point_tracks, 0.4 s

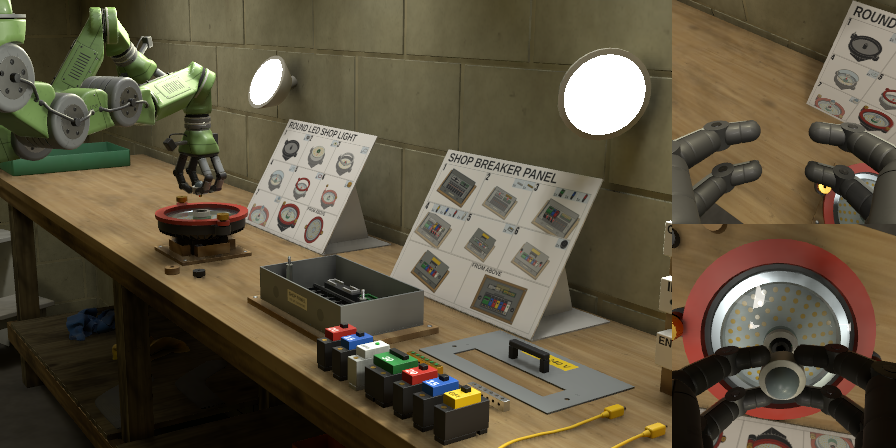R -311 -69 2134, 0 97 23, -73 -16 67, 17, tips 19 -18 131, 18 16 131, -18 15 130, -18 -17 131. L -430 -298 2264, 35 57 74, 87 10 -49, 36, tips 18 26 131, 18 -26 130, -18 -26 130, -18 26 131. Base. Camera 544, 0 -98 -22
0: (197.3, 140.7, 2.106)
1: (204.4, 193.9, 2.122)
2: (194.1, 191.7, 2.146)
3: (0.019, -0.018, 0.131)
4: (0.018, 0.016, 0.131)
5: (-0.018, 0.015, 0.130)
6: (-0.018, -0.017, 0.131)
10: (132.5, 65.8, 2.174)
11: (166.7, 100.7, 2.250)
12: (149.0, 99.8, 2.277)
13: (0.018, 0.026, 0.131)
14: (0.018, -0.026, 0.130)
15: (-0.018, -0.026, 0.130)
16: (-0.018, 0.026, 0.131)
base: (0.000, 0.000, 0.000)

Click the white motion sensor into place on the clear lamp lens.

0: (198.1, 154.5, 2.111)
1: (203.6, 206.9, 2.132)
2: (197.5, 205.5, 2.147)
3: (0.018, -0.014, 0.129)
4: (0.018, 0.007, 0.126)
5: (-0.018, 0.008, 0.127)
6: (-0.018, -0.007, 0.126)
10: (132.5, 65.8, 2.175)
11: (166.7, 100.7, 2.250)
12: (149.0, 99.8, 2.277)
15: (-0.018, -0.025, 0.130)
16: (-0.018, 0.025, 0.131)
